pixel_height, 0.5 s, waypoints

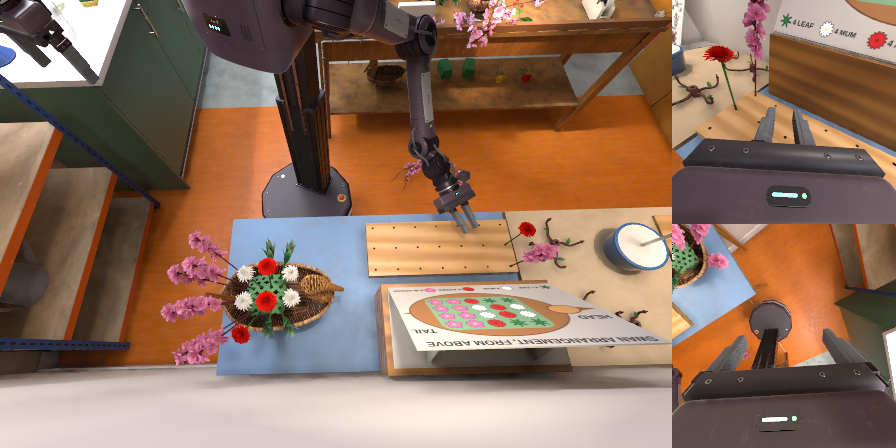R -529 424 504, -1 100 0, -92 -1 39, 110. L 388 868 345, 47 30 -83, -86 -3 -50, 24. Base. Camera 960, -2 92 38, 100 2 0

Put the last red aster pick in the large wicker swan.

R064066537 L504225072512478508500 B500500500
